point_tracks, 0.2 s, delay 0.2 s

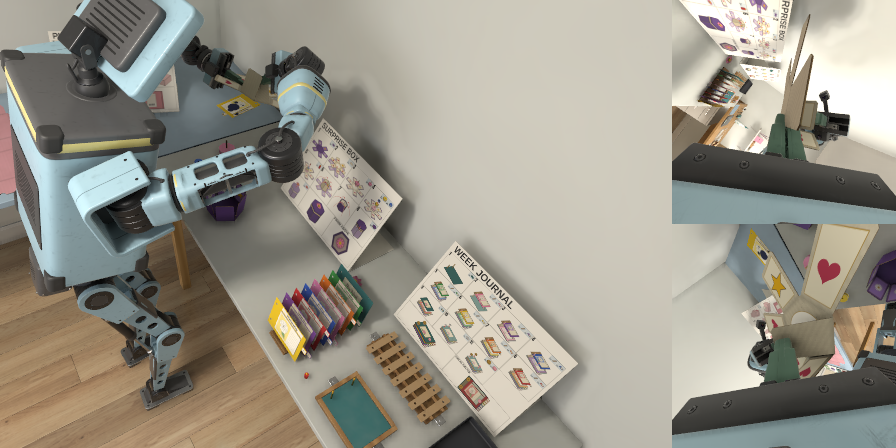R -210 -417 1446, -65 -3 76, -4 100 0, 0. L -279 -414 1488, 80 58 -18, 44 -76 -49, 1. Base. Camera 1267, 13 -66 -74
0: (286.5, 71.0, 1.355)
1: (262.7, 76.0, 1.446)
2: (262.5, 82.9, 1.446)
10: (211.5, 63.6, 1.510)
11: (242.8, 81.3, 1.483)
12: (240.4, 87.6, 1.493)
base: (0.000, 0.000, 0.000)

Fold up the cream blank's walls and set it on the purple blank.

0: (292.6, 58.3, 1.333)
1: (268.1, 64.2, 1.424)
2: (267.8, 71.2, 1.424)
10: (211.4, 63.6, 1.510)
11: (242.7, 81.4, 1.483)
12: (240.4, 87.5, 1.493)
